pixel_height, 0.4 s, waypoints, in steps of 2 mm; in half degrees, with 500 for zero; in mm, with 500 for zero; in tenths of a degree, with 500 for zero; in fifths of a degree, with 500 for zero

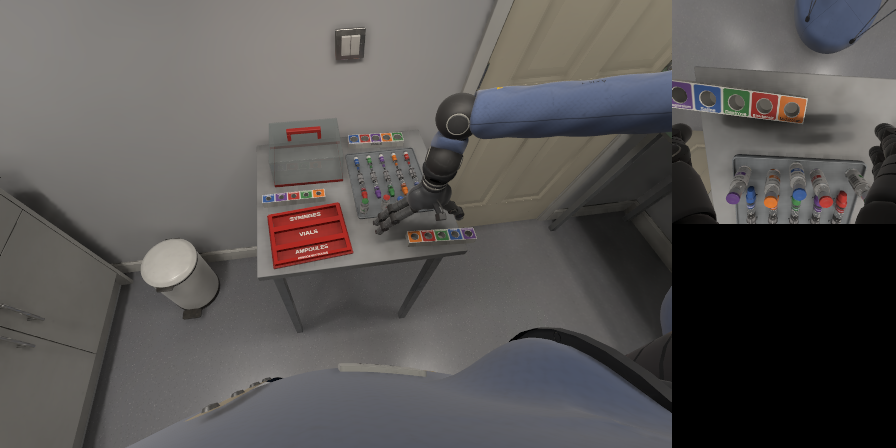R 235 767 488, 0 100 -1, -99 0 -14, 152, tips 0 -119 157, 15 118 160, -15 119 160. Base. Head -8 57. Camera 1673, 0 84 54, 100 0 0

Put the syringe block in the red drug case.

R442228454500508501500t500500500i500501500m500500500 B500500500 E500499
